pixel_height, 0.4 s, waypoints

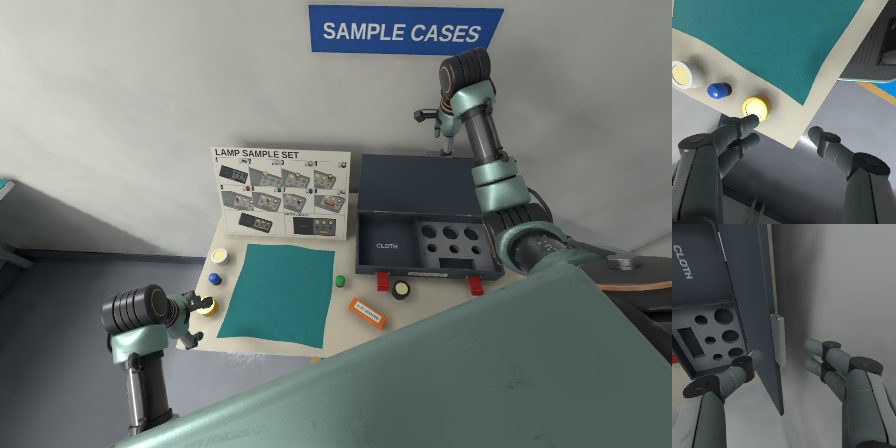R 291 490 577, 21 94 28, 5 -29 96, 44, tips 0 -31 146, 12 30 147, -12 30 147. L -346 682 153, -6 99 14, 34 15 -93, 53, tips 0 36 146, 12 -35 146, -12 -35 146. Base. Head -20 57. Camera 808, 0 84 54, 100 0 0

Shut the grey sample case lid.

R442139318501500499499t500500500i500500500m500500500 L195320126500500500501t500500500i500500500m500500500
